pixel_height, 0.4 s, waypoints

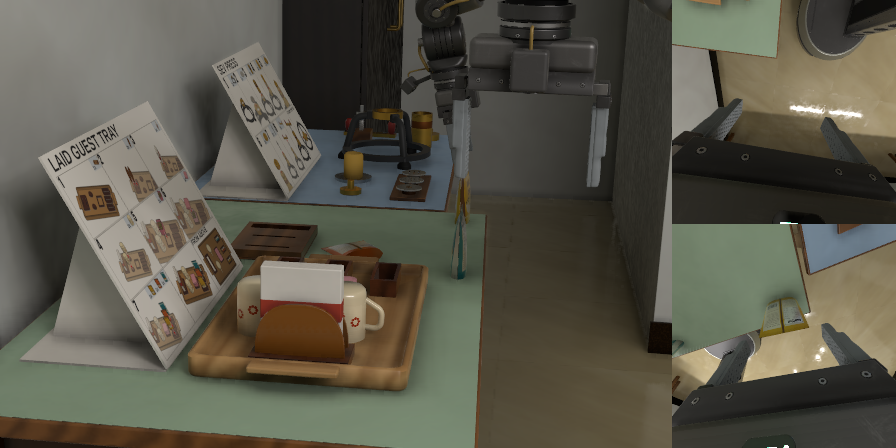R 240 412 1994, 20 98 -5, 26 0 97, 100. L 181 222 1000, 0 100 0, 97 0 -25, 110. Base. Camera 546, 0 27 96, 100 -2 0

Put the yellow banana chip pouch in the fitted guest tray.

R465170095500500500500 L525167323 B500500500
